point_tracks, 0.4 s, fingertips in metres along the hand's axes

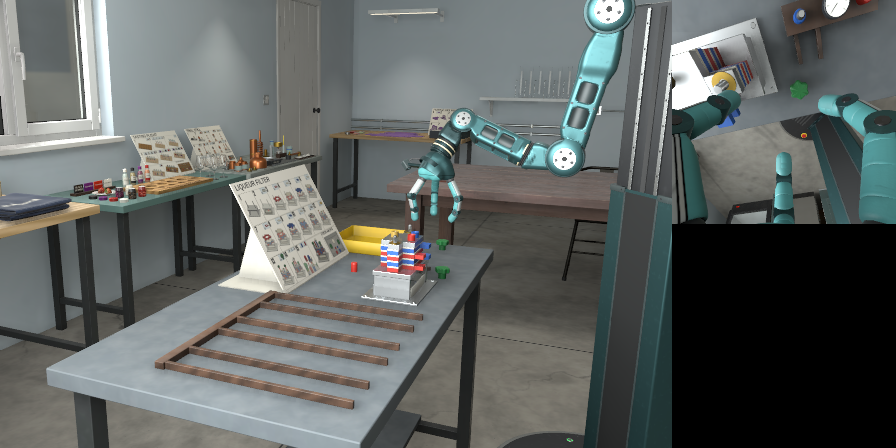R 255 -27 1657, -2 97 22, 92 -7 38, 84, tips 0 -56 153, 40 23 153, -42 24 153. Base. Camera 1316, 1 -98 -22
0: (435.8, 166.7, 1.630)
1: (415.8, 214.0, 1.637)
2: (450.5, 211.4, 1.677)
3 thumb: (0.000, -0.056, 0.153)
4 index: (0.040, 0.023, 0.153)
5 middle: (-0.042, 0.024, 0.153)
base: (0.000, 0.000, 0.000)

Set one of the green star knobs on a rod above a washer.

0: (442.6, 181.8, 1.650)
1: (425.1, 228.2, 1.660)
2: (454.8, 225.7, 1.693)
3 thumb: (0.000, -0.046, 0.151)
4 index: (0.031, 0.018, 0.151)
5 middle: (-0.032, 0.018, 0.151)
